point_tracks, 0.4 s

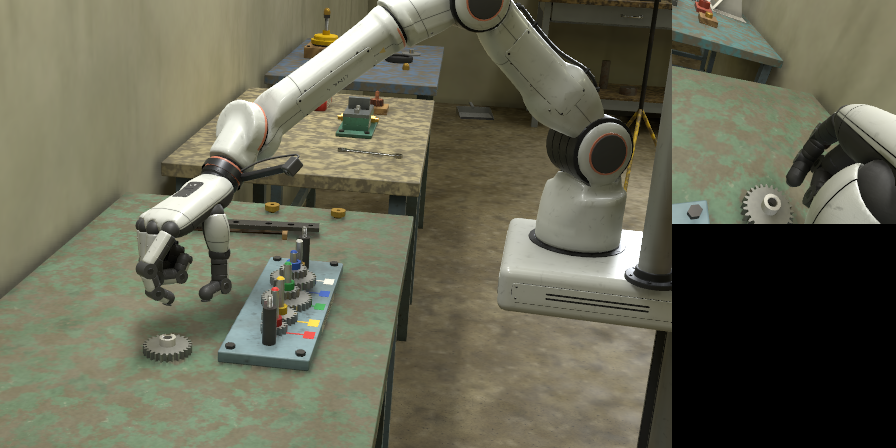R -215 116 1399, -2 100 3, -68 1 -73, 28, tips 24 32 154, 23 101 156, 9 62 105, -14 57 94, -30 55 85. Base. Camera 628, 5 -95 -32
0: (186.5, 220.1, 1.395)
1: (198.1, 302.8, 1.417)
2: (171.4, 305.1, 1.381)
3: (0.024, 0.032, 0.154)
4: (0.023, 0.101, 0.156)
5: (0.009, 0.062, 0.105)
6: (-0.014, 0.057, 0.094)
7: (-0.030, 0.055, 0.085)
base: (0.000, 0.000, 0.000)

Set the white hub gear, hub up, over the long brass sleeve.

0: (167.8, 244.9, 1.356)
1: (181.8, 323.2, 1.401)
2: (154.5, 330.8, 1.366)
